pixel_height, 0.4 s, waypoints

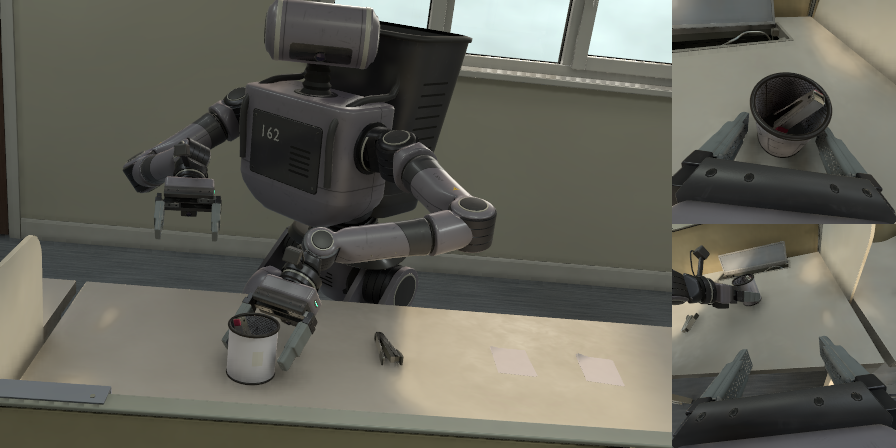R -231 506 1344, 13 47 -87, -99 1 -14, 94. L -63 578 1044, -39 58 -72, -87 2 49, 94. Camera 612, 3 33 95, 99 -10 0

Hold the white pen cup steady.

R186230107500500500500 L280317065501499500500
